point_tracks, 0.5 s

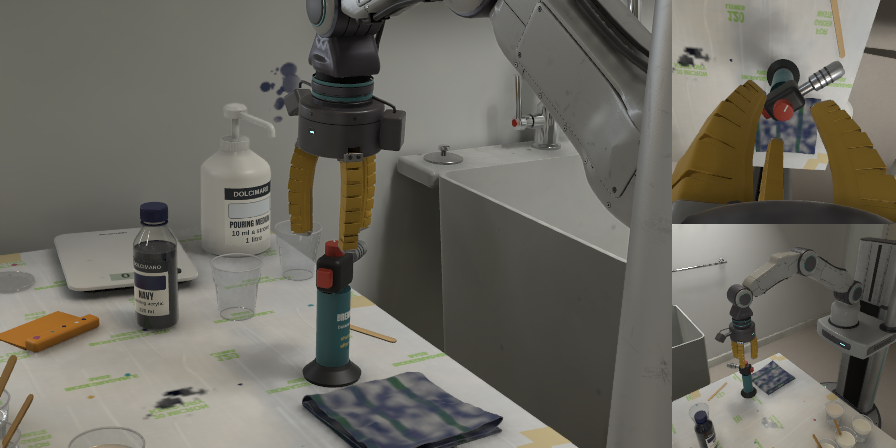R 0 10 1197, -4 93 35, 67 -24 71, 51. Camera 555, 2 -95 -32
0: (339.9, 123.9, 1.154)
1: (312.2, 240.6, 1.171)
2: (356.9, 224.3, 1.222)

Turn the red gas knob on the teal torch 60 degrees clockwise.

0: (380.5, 61.0, 1.063)
1: (333.4, 176.2, 1.108)
2: (379.9, 155.7, 1.155)
